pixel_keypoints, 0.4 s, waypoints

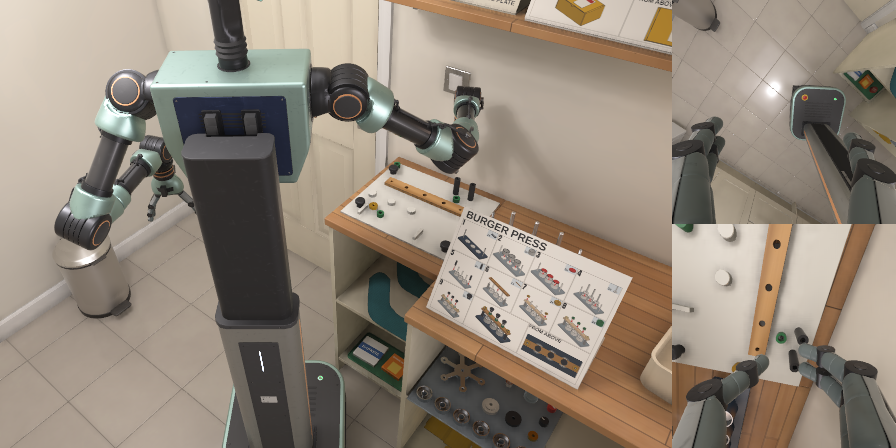R 388 -190 1788, 2 75 66, 36 -62 69, 31, tips 0 -25 145, 12 24 147, -12 24 146. L -479 -28 1676, 3 75 67, 100 -1 -4, 126, tips 0 75 145, 12 -74 147, -12 -74 147. Base. Camera 1203, -3 -75 -66

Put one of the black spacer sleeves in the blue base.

R626377532619427533621417528t500500500i500500500m500500500 L331437501364484501316485501 B500500500
